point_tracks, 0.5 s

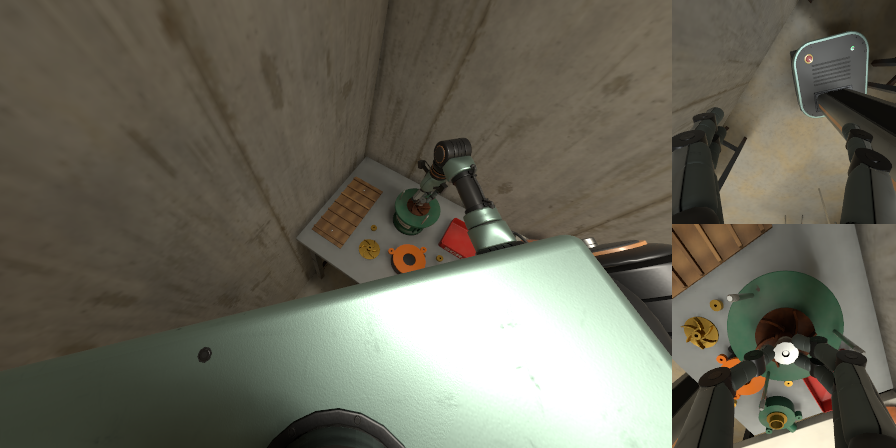R 312 -88 812, 0 44 90, 88 -43 21, 18, tips 0 -18 145, 12 16 146, -12 18 146. L -272 450 686, 0 44 90, 100 4 -2, 126, tips 0 75 146, 12 -74 147, -12 -74 147. Base. Camera 867, 0 -44 -90
0: (434.1, 178.0, 0.705)
1: (416.9, 200.8, 0.808)
2: (425.2, 196.5, 0.816)
3: (0.000, -0.018, 0.145)
4: (0.012, 0.016, 0.146)
5: (-0.012, 0.018, 0.146)
10: (229.5, 377.4, 0.578)
11: (269.8, 371.3, 0.684)
12: (222.4, 369.1, 0.687)
13: (0.000, 0.075, 0.146)
14: (0.012, -0.074, 0.147)
15: (-0.012, -0.074, 0.147)
base: (0.000, 0.000, 0.000)

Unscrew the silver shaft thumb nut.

0: (434.7, 178.5, 0.703)
1: (422.5, 201.6, 0.806)
2: (420.8, 196.3, 0.816)
3: (0.000, -0.003, 0.139)
4: (0.012, 0.004, 0.142)
5: (-0.012, 0.005, 0.141)
10: (229.6, 377.4, 0.578)
11: (269.9, 371.3, 0.684)
12: (222.5, 369.1, 0.687)
13: (0.000, 0.075, 0.145)
